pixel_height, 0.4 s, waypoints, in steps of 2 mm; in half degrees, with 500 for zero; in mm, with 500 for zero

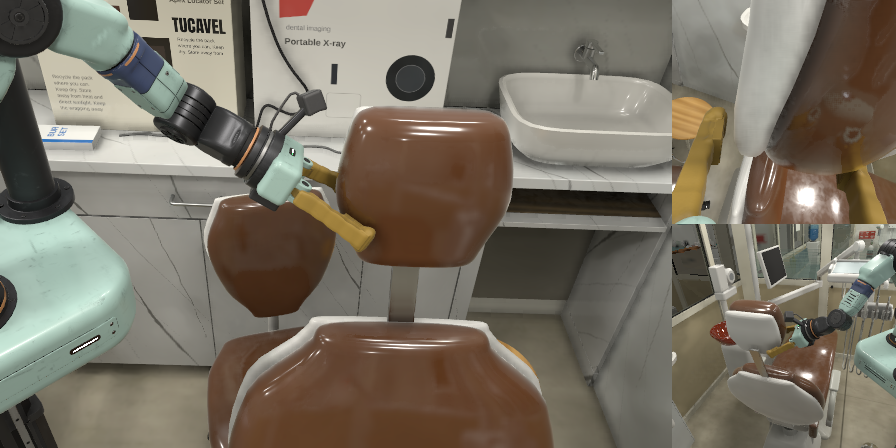R 46 445 575, 86 50 -8, 1 -17 -99, 100. Camera 1678, 3 63 78, 100 -5 0

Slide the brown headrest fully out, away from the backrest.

R307177637501499499500
